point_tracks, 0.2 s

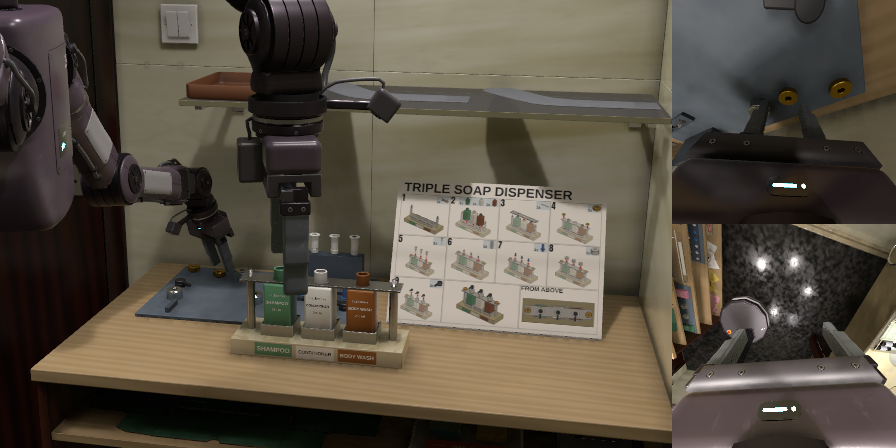R -44 33 878, -1 96 28, 15 28 -95, 110. L -258 87 2146, 24 84 48, -67 -21 71, 44. Base. Camera 721, 1 -96 -28
0: (286.7, 130.3, 0.845)
1: (280.5, 238.0, 0.940)
2: (295.2, 281.8, 0.816)
10: (204.5, 216.4, 2.089)
11: (212.7, 258.0, 2.169)
12: (229.2, 264.7, 2.124)
base: (0.000, 0.000, 0.000)

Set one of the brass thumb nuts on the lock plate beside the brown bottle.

0: (286.3, 130.2, 0.845)
1: (280.1, 237.9, 0.940)
2: (294.8, 281.5, 0.817)
10: (202.4, 223.3, 2.094)
11: (210.7, 264.3, 2.175)
12: (227.2, 271.1, 2.130)
